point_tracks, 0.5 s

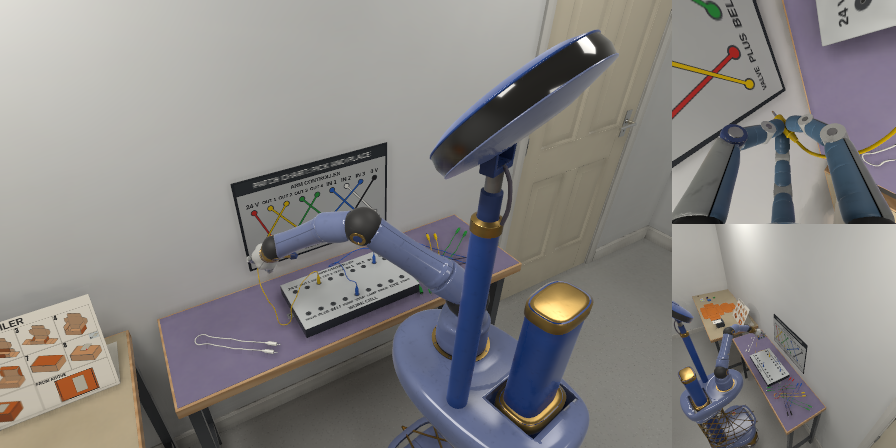R -260 131 1511, -31 24 92, -43 83 -37, 6, tips 0 -8 145, 11 5 146, -12 5 146. Base. Camera 1157, -6 -82 -57
0: (265.9, 254.6, 1.400)
1: (261.9, 257.4, 1.515)
2: (258.2, 264.0, 1.506)
3: (0.000, -0.008, 0.145)
4: (0.011, 0.005, 0.146)
5: (-0.012, 0.005, 0.146)
base: (0.000, 0.000, 0.000)

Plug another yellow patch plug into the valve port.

0: (278.6, 258.1, 1.371)
1: (275.2, 263.7, 1.485)
2: (270.0, 266.3, 1.478)
3: (-0.001, -0.008, 0.145)
4: (0.002, 0.003, 0.142)
5: (-0.002, 0.003, 0.142)
